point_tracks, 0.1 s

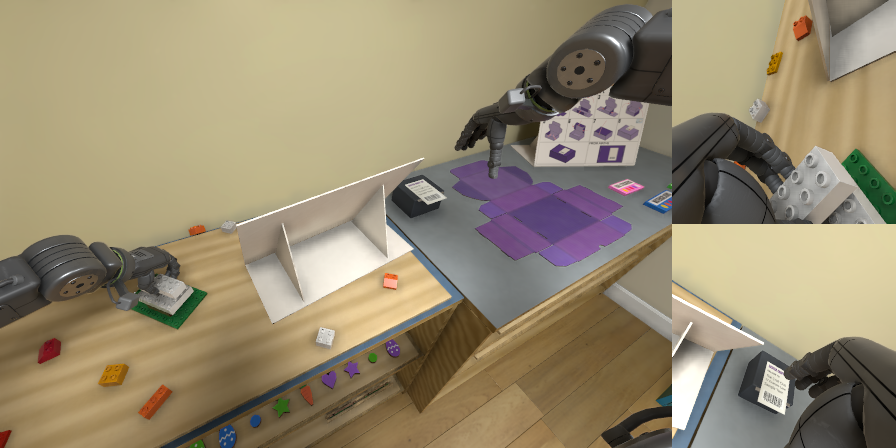R 250 -118 474, 0 73 68, -20 -67 72, 81, tips 13 -10 103, 18 89 104, 3 90 105, -11 90 102, -24 88 86. L -361 122 555, -20 67 71, -35 63 -69, 26, tips 12 -19 104, 19 -57 105, 4 -57 105, -8 -35 48, -18 -35 43. Base. Head -12 43. Camera 569, 0 -73 -68
0: (504.2, 83.8, 0.392)
1: (492.7, 171.8, 0.438)
2: (459.8, 144.2, 0.510)
3: (0.013, -0.010, 0.103)
4: (0.018, 0.089, 0.104)
5: (0.003, 0.090, 0.105)
6: (-0.011, 0.090, 0.102)
7: (-0.024, 0.088, 0.086)
10: (144.4, 246.1, 0.470)
11: (153.7, 289.8, 0.540)
12: (171.1, 272.7, 0.571)
13: (0.012, -0.019, 0.104)
14: (0.019, -0.057, 0.105)
15: (0.004, -0.057, 0.105)
16: (-0.008, -0.035, 0.048)
17: (-0.018, -0.035, 0.043)
base: (0.000, 0.000, 0.000)
head: (-0.204, 0.743)

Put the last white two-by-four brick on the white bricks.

0: (504.1, 83.8, 0.392)
1: (492.7, 171.8, 0.438)
2: (459.7, 144.2, 0.510)
10: (145.4, 246.8, 0.469)
11: (157.4, 287.6, 0.544)
12: (169.2, 275.9, 0.566)
13: (0.015, -0.048, 0.093)
14: (0.018, -0.042, 0.100)
15: (0.004, -0.044, 0.100)
16: (-0.008, -0.035, 0.047)
17: (-0.018, -0.034, 0.044)
